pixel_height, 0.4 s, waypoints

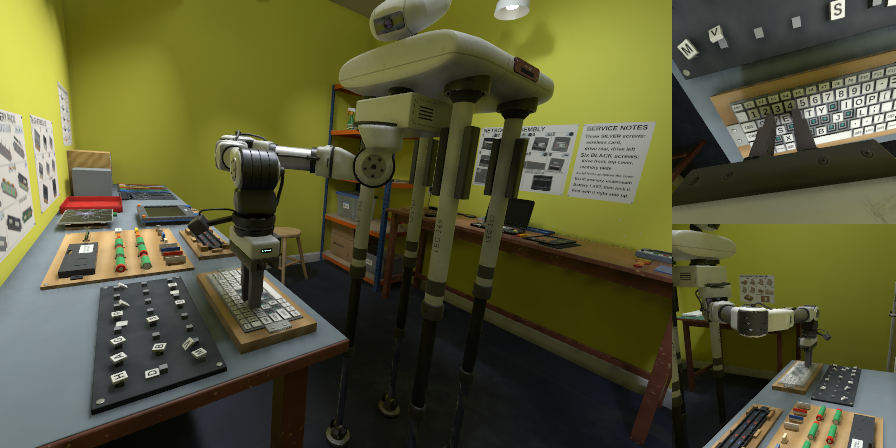R -131 250 500, -2 100 3, -58 -4 81, 24. Base. Camera 284, 2 21 98, 100 -8 0

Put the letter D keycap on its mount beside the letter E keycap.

R168335041496500498500 B500500500
